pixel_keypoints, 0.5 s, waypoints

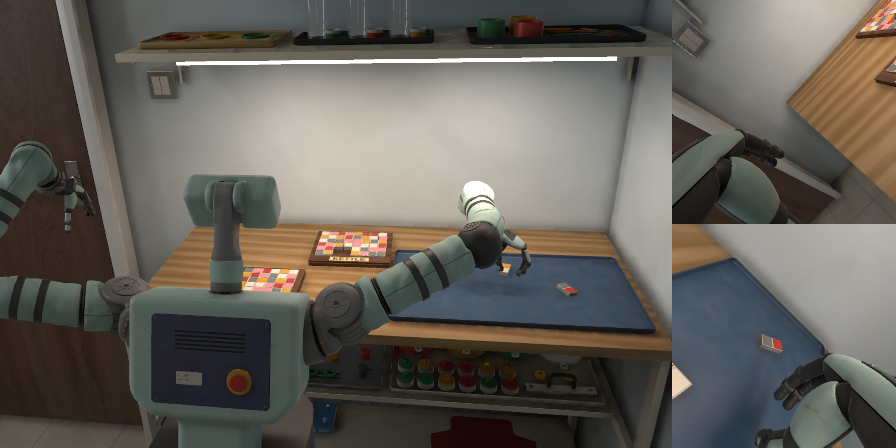R 437 112 1495, 2 93 38, 92 13 -37, 31, tips 13 17 104, 18 61 105, 3 61 105. L -602 -8 1399, 4 91 41, -14 41 -90, 81, tips 13 10 103, 18 -89 104, 3 -90 105. Base. Camera 1643, -3 -91 -41

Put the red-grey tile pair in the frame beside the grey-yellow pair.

R732510494718577487734573506t500500500i500500500m500501500 L233421500 B500500500
